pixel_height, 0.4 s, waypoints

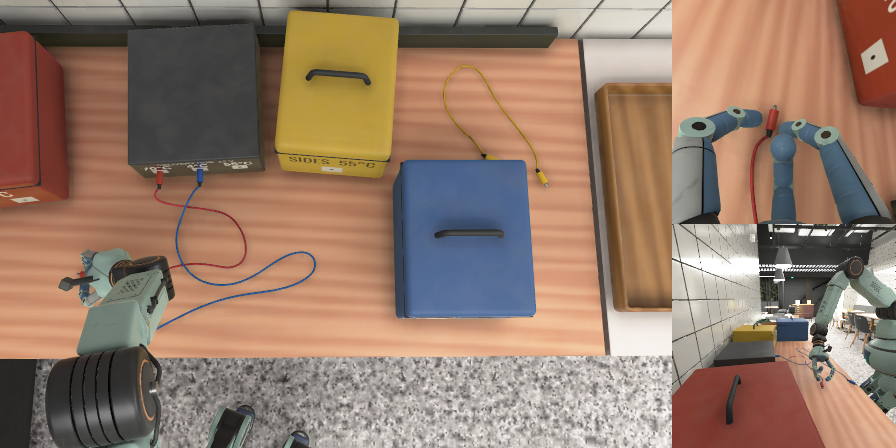R -475 1162 122, -69 71 16, 29 6 96, 23, tips 0 -35 140, 2 1 143, 18 -11 96. Base. Camera 1192, 1 98 18, 100 -2 0

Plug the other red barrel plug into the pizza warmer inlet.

R090266015503491501499t500501500i500500500m500500500 B500500500
